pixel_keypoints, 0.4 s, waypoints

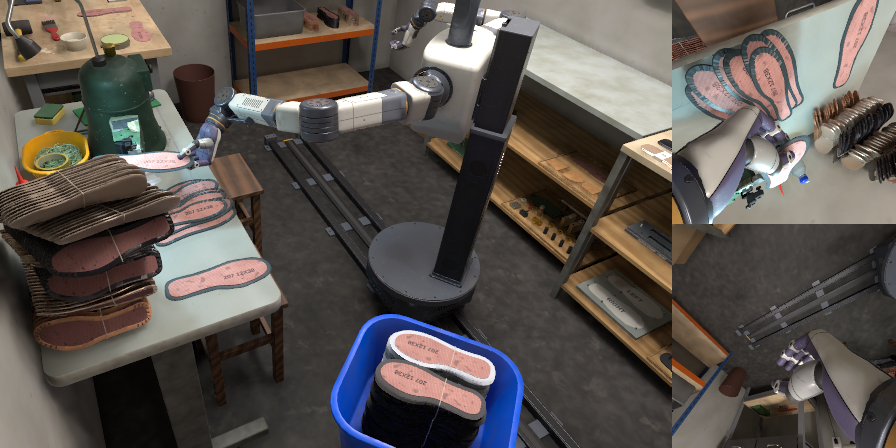R 253 -805 2219, -72 -21 66, 18 87 47, 21, tips 15 29 124, 21 65 126, 4 65 126, -13 66 122, -28 67 109. L -410 -169 1377, -62 40 -68, 3 -85 -53, 0, tips 15 -35 124, 20 -50 125, 4 -48 126, -13 -47 122, -28 -49 109. Base. Camera 1706, 6 -76 -65

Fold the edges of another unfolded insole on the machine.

R580220500557212499558230501t500500500i500500500r500500500l500500500 L381384509346397508347410511t500489496i500504498m501504498r500500500l500500500 B500500500
